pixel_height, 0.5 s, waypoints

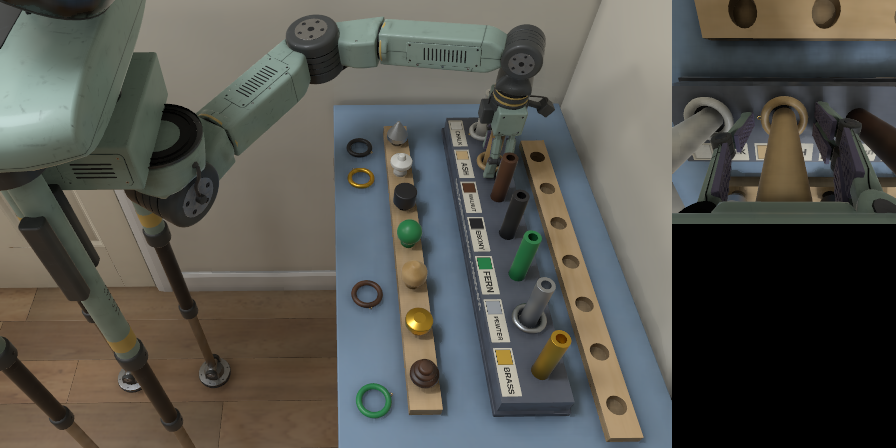R 314 835 840, 0 100 0, 1 0 -100, 70. Base. Camera 901, 0 78 62, 100 0 0

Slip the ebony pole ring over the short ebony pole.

R472135107 B500500500
